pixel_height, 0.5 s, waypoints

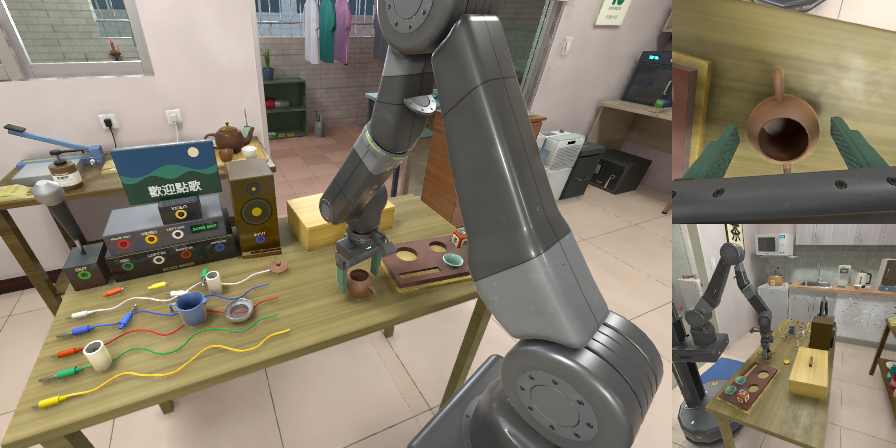R 64 530 586, 0 100 0, -80 0 -60, 91. Base. Camera 574, 1 54 84, 100 -1 0

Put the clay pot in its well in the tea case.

R358281031499500500475 B500500500
